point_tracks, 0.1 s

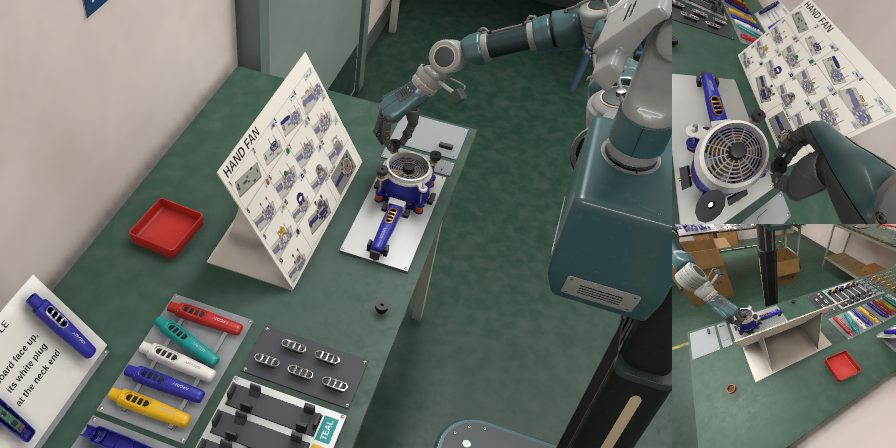R 132 -184 1727, -5 70 72, -95 19 -25, 17, tips 15 30 124, 25 62 126, 7 62 125, -10 42 57, -22 41 51. Base. Camera 1963, 5 -69 -72
0: (400.2, 96.4, 1.642)
1: (402.3, 138.9, 1.732)
2: (386.7, 141.7, 1.723)
3: (0.015, 0.030, 0.124)
4: (0.025, 0.062, 0.126)
5: (0.007, 0.062, 0.125)
6: (-0.010, 0.042, 0.057)
7: (-0.022, 0.041, 0.051)
base: (0.000, 0.000, 0.000)

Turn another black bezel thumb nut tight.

0: (400.9, 96.5, 1.641)
1: (400.0, 140.2, 1.729)
2: (390.0, 140.2, 1.727)
3: (0.017, 0.043, 0.120)
4: (0.023, 0.052, 0.123)
5: (0.006, 0.055, 0.122)
6: (-0.010, 0.043, 0.056)
7: (-0.021, 0.042, 0.051)
